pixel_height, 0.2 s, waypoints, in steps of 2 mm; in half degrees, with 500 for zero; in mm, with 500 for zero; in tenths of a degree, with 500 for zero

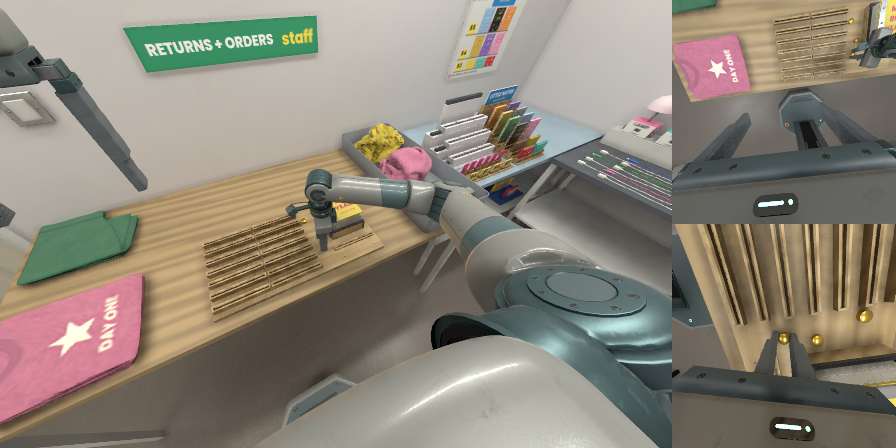R -43 634 465, 0 100 0, -17 0 99, 21. L -325 184 210, 0 100 0, 89 0 46, 128. Base. Camera 1463, 0 75 66, 100 0 0

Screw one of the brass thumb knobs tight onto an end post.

R322241421500497500494 B500500500
